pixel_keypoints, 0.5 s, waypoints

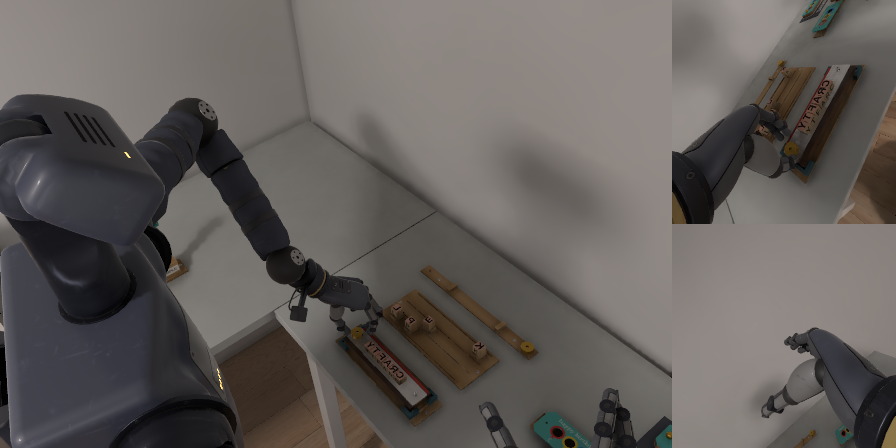R 212 184 618, 8 -70 71, 95 -16 -28, 96, tips 15 -12 123, 21 106 124, 4 106 125, -13 107 122, -28 104 102. L 44 211 1259, 17 73 66, -98 16 8, 30, tips 15 -24 124, 24 -70 126, 7 -69 126, -10 -40 66, -22 -39 60. Camera 1878, -12 -73 -67

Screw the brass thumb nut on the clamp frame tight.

R732906500652781500772766500 L513602501515674489525641520t500500500i501500500r500500500l500500500
